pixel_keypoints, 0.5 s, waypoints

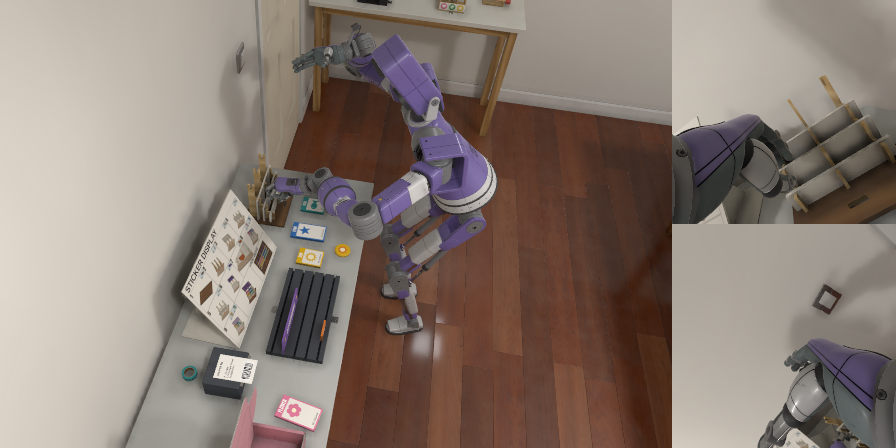R -88 -533 1968, -49 60 -63, -85 -18 49, 96, tips 15 -12 123, 21 106 124, 4 106 125, -13 107 122. L -215 -98 2142, -45 53 72, 88 39 26, 20, tips 15 -29 124, 24 -65 125, 6 -64 125, -10 -40 66. Base. Camera 1675, 5 -65 -76

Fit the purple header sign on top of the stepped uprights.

R491238500 L454476439451516436437509438t500501500i500499500m500499500r500500499 B500500500
